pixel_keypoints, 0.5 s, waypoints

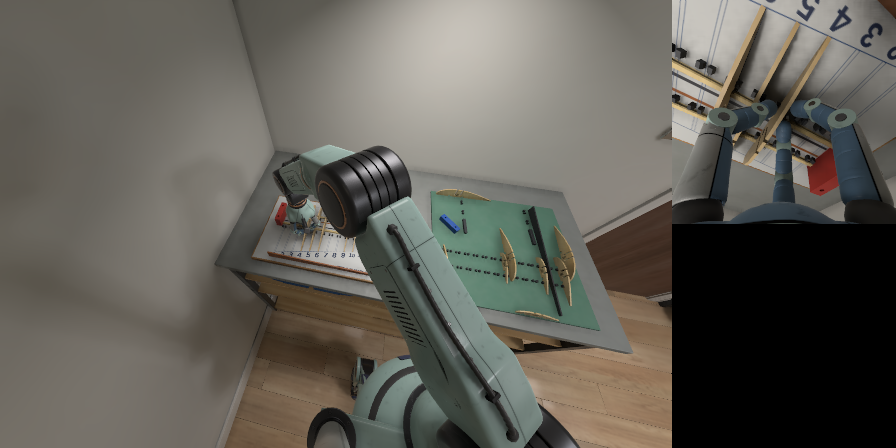R -111 14 817, 5 55 83, -98 -13 14, 18, tips 0 -17 146, 14 9 146, -15 8 146. Base. Camera 737, 0 -54 -84

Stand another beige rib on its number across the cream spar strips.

R461462452474496457461494459t500500500i500500500m499501500 B500500500
